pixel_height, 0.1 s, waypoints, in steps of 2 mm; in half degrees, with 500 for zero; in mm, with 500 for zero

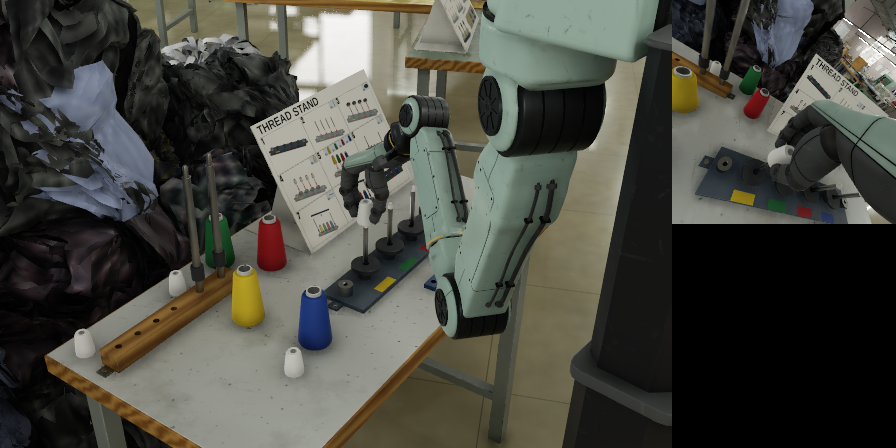R 48 768 1339, 0 100 1, -67 -1 74, 24, tips 20 32 148, 31 75 150, 9 74 150, -13 51 67. Camera 1695, -1 51 86, 100 1 0

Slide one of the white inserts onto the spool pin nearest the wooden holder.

R364217455499499500485t501510498i499494498m500494498r500500500
